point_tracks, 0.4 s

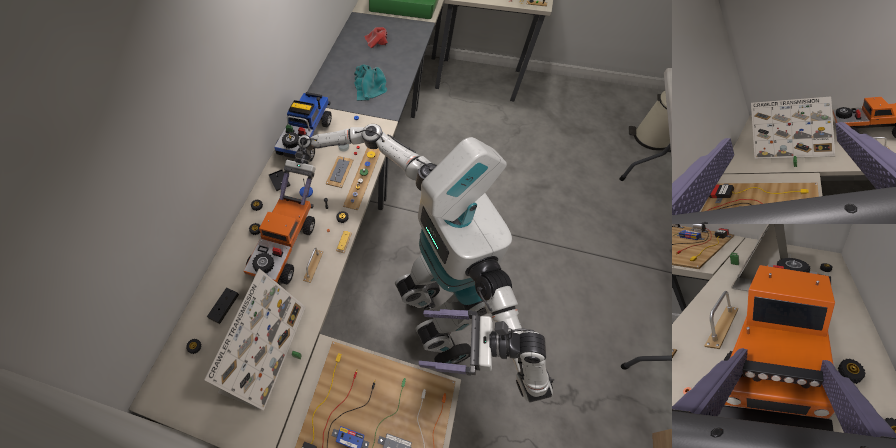R -193 -107 1864, -24 97 4, -94 -24 23, 91. L 244 309 1135, -91 3 40, 20 -83 51, 128. Base. Camera 2441, -7 -55 -84
0: (297.8, 172.4, 1.859)
1: (303.0, 201.7, 1.851)
2: (280.0, 196.0, 1.877)
10: (471.8, 341.1, 1.087)
11: (427.7, 311.5, 1.173)
12: (422.7, 364.9, 1.097)
base: (0.000, 0.000, 0.000)

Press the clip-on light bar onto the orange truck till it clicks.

0: (297.4, 172.7, 1.860)
1: (301.8, 201.7, 1.855)
2: (280.9, 196.6, 1.878)
10: (470.2, 340.6, 1.087)
11: (426.3, 311.1, 1.174)
12: (421.1, 364.5, 1.098)
